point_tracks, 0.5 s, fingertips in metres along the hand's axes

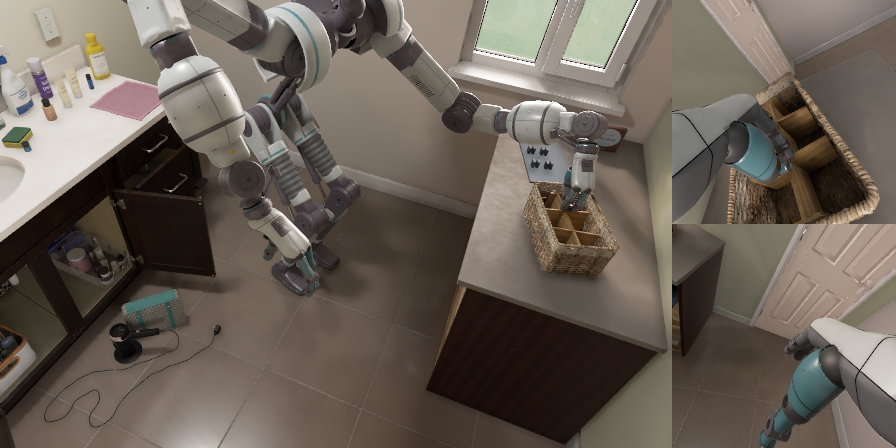R -108 109 1124, -6 72 69, 78 47 -42, 119, tips 21 -14 152, 30 130 154, 6 130 155. L 737 -62 1525, -6 72 69, 5 -69 72, 0, tips 21 -50 153, 30 -64 154, 6 -63 154. Base. Camera 1758, 6 -72 -70
0: (288.8, 233.3, 1.041)
1: (267.9, 254.4, 1.153)
2: (311.6, 284.4, 1.095)
3 thumb: (0.021, -0.014, 0.152)
4 index: (0.030, 0.130, 0.154)
5 middle: (0.006, 0.130, 0.155)
10: (580.7, 173.7, 1.442)
11: (564.4, 201.5, 1.532)
12: (566.2, 205.6, 1.518)
13 thumb: (0.021, -0.050, 0.153)
14 index: (0.030, -0.064, 0.154)
15 middle: (0.006, -0.063, 0.154)
base: (0.000, 0.000, 0.000)

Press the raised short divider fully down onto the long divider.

0: (289.6, 233.9, 1.041)
1: (268.6, 254.9, 1.153)
2: (312.3, 285.0, 1.095)
10: (578.6, 178.3, 1.454)
11: (562.3, 205.4, 1.545)
12: (564.2, 209.6, 1.530)
13 thumb: (0.022, -0.061, 0.148)
14 index: (0.030, -0.058, 0.152)
15 middle: (0.006, -0.060, 0.152)
